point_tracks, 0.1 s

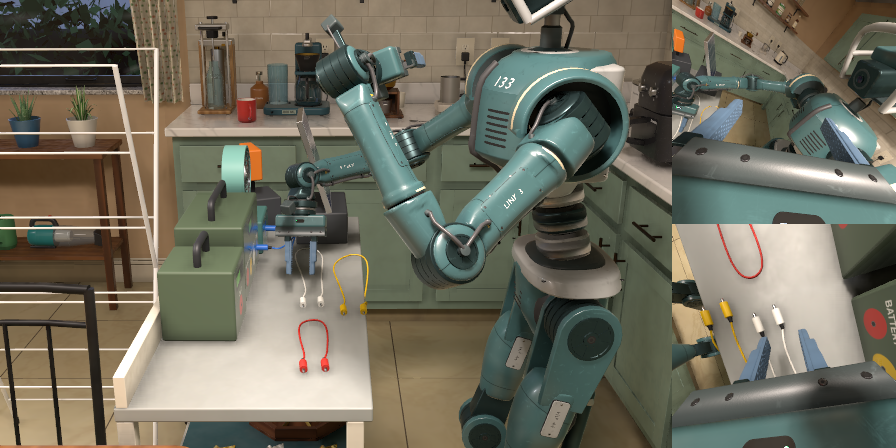R -79 101 1680, -1 100 -6, -100 -1 8, 41. L 85 -250 1258, 36 -17 92, 88 -27 -40, 110. Base. Camera 1494, 0 -95 -31
0: (300.5, 214.6, 1.686)
1: (313.3, 268.4, 1.677)
2: (286.3, 268.1, 1.682)
10: (361.9, 72.3, 1.148)
11: (421.3, 59.3, 1.232)
12: (351.1, 86.7, 1.284)
base: (0.000, 0.000, 0.000)

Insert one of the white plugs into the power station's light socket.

0: (300.8, 224.8, 1.679)
1: (315.7, 278.2, 1.664)
2: (288.3, 278.9, 1.662)
10: (362.0, 72.2, 1.148)
11: (421.4, 59.2, 1.232)
12: (351.2, 86.6, 1.284)
